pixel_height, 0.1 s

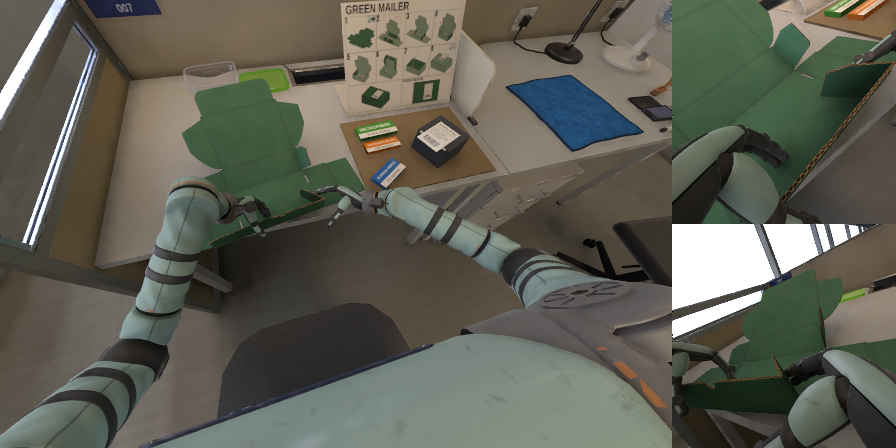R -15 513 305, -83 38 -42, -45 0 89, 81, tips 13 -10 103, 18 90 104, 3 89 105. L -158 522 262, 40 89 -23, 12 -30 -95, 61, tips 13 -3 104, 18 -75 105, 4 -78 105. Base. Head -16 53. Camera 552, 4 89 45, 100 -5 0

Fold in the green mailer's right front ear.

R314216035500500500500t500499500i500501500m500500500 L265224022497500499508t500500500i500500500m497486500 B500500500
